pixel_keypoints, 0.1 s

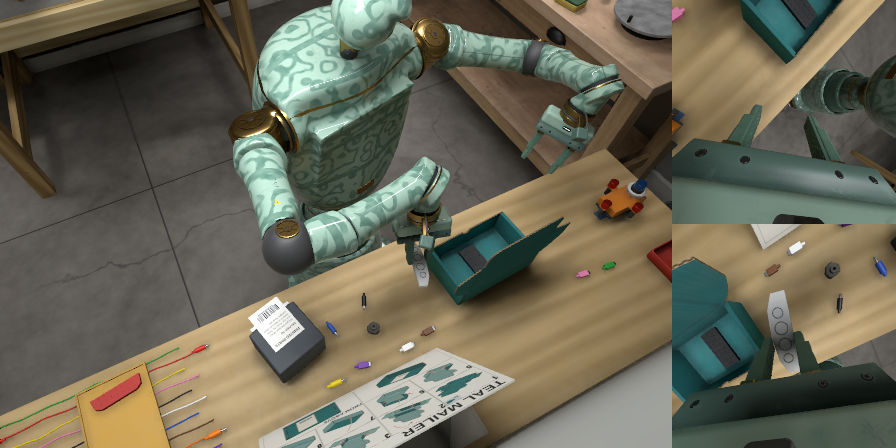R 180 71 1019, 6 72 69, -98 16 -8, 29. L 484 -151 1114, -29 65 70, -84 -53 14, 60. Base. Camera 1027, -2 -54 -84

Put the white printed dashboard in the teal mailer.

R608472516612528515595535514 L733343500686391500716417500 B500500500
